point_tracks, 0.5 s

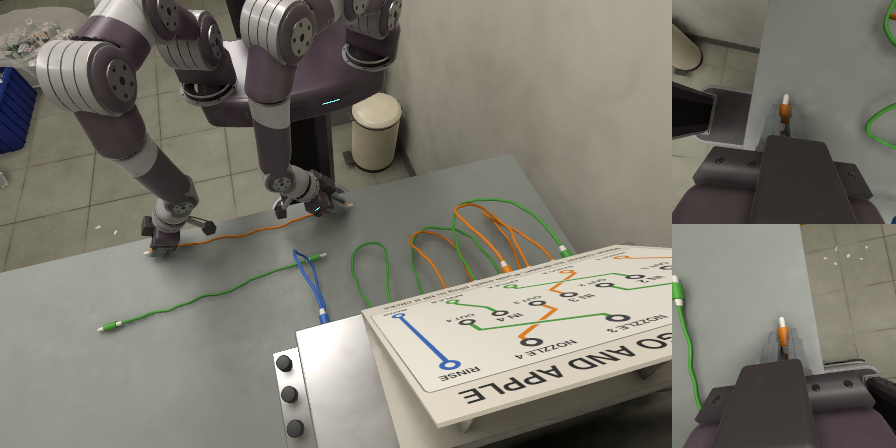R -433 60 851, -53 54 66, -26 -84 48, 14. L 10 -46 892, 59 26 77, 25 84 -48, 14. Base. Camera 1625, -4 -49 -87
0: (166.9, 220.7, 0.773)
1: (156.2, 253.9, 0.843)
2: (156.1, 241.5, 0.859)
10: (308.4, 188.8, 0.801)
11: (340.6, 210.3, 0.884)
12: (337.2, 199.2, 0.901)
base: (0.000, 0.000, 0.000)

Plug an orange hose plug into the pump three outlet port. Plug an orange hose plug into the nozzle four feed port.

0: (165.2, 204.2, 0.706)
1: (155.1, 242.9, 0.775)
2: (153.6, 235.6, 0.784)
10: (307.1, 174.5, 0.739)
11: (341.9, 201.0, 0.819)
12: (341.6, 193.6, 0.829)
